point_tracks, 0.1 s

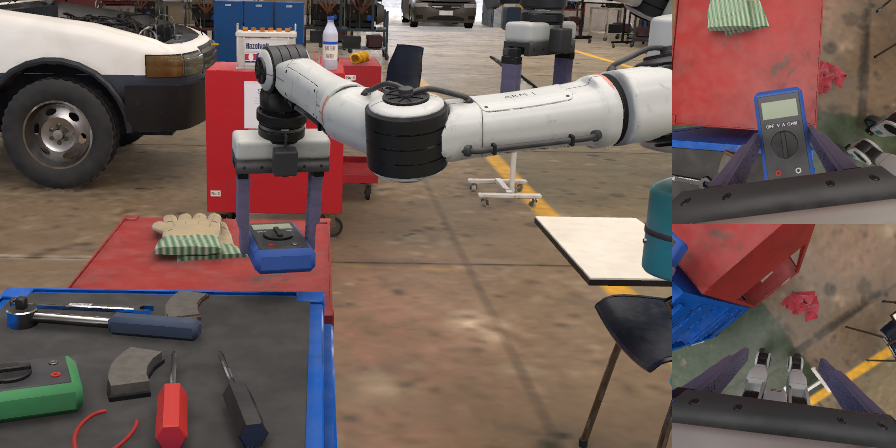R 308 -146 1437, -2 97 26, 70 -17 70, 128. L -85 26 1331, -6 89 45, 97 -4 22, 85. Camera 1319, 2 -97 -26
0: (538.6, 51.3, 1.406)
1: (505.6, 134.4, 1.386)
2: (557.6, 124.7, 1.489)
10: (279.2, 164.3, 1.277)
11: (311.6, 239.2, 1.343)
12: (240.0, 242.5, 1.319)

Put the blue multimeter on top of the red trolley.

0: (538.7, 51.4, 1.406)
1: (505.8, 134.4, 1.386)
2: (557.7, 124.8, 1.489)
10: (276.6, 160.0, 1.328)
11: (306.5, 233.3, 1.389)
12: (243.6, 233.8, 1.378)
